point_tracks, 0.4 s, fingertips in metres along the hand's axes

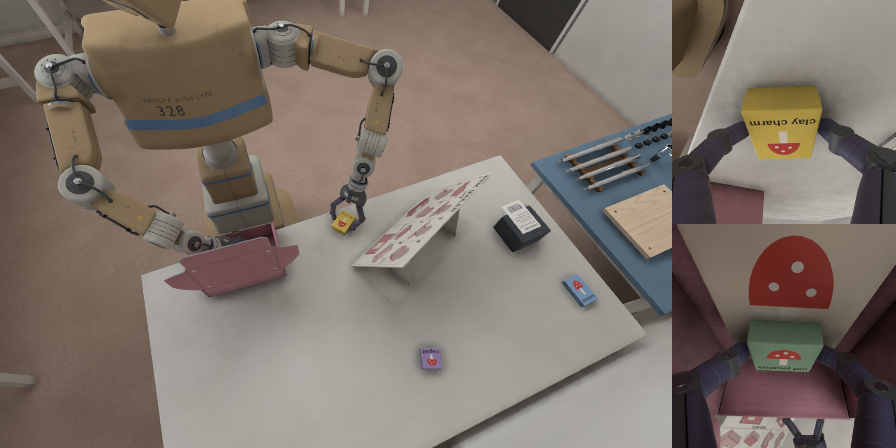R -270 108 1062, 52 26 81, -29 -84 46, 59, tips 0 -38 146, 0 37 147. L 29 -8 1152, -25 75 61, 85 48 -24, 60, tips 0 38 146, 0 -38 146. Base. Camera 1023, 2 -48 -88
0: (221.4, 249.3, 0.964)
1: (253.4, 267.7, 1.044)
2: (249.0, 246.0, 1.080)
3 thumb: (0.000, -0.038, 0.146)
4 index: (0.000, 0.037, 0.147)
10: (352.9, 193.0, 1.079)
11: (353.0, 226.2, 1.143)
12: (333.6, 215.3, 1.162)
13 thumb: (0.000, 0.038, 0.146)
14 index: (0.000, -0.038, 0.146)
base: (0.000, 0.000, 0.000)

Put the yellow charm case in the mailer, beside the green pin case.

0: (221.4, 249.3, 0.964)
1: (253.7, 269.5, 1.041)
2: (248.7, 244.3, 1.083)
3 thumb: (0.000, -0.044, 0.146)
4 index: (0.000, 0.044, 0.147)
10: (352.9, 193.1, 1.079)
11: (349.7, 224.4, 1.146)
12: (336.8, 217.1, 1.159)
13 thumb: (0.000, 0.014, 0.141)
14 index: (0.000, -0.005, 0.138)
